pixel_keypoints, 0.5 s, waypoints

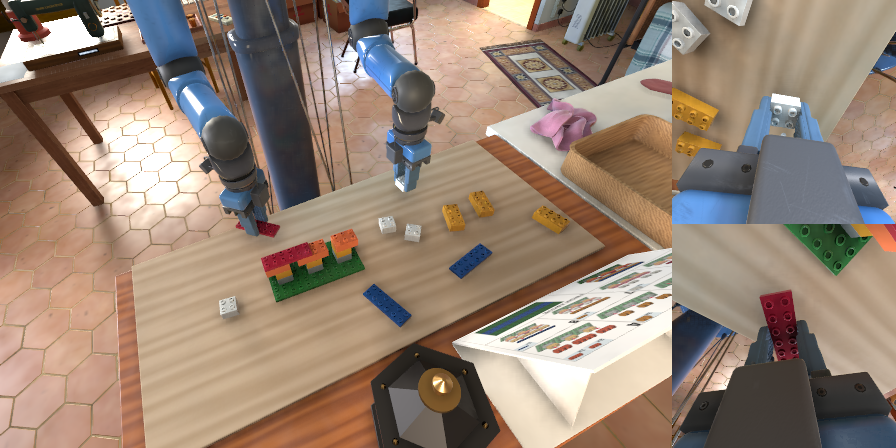R -174 -1 780, 7 65 75, -35 72 -59, 31. L 162 -102 837, 8 65 75, -48 -64 60, 30. Base. Camera 1432, -7 -65 -75

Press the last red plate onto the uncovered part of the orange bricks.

R452423384463486388463498408 L571370500565430489570438511 B500500500
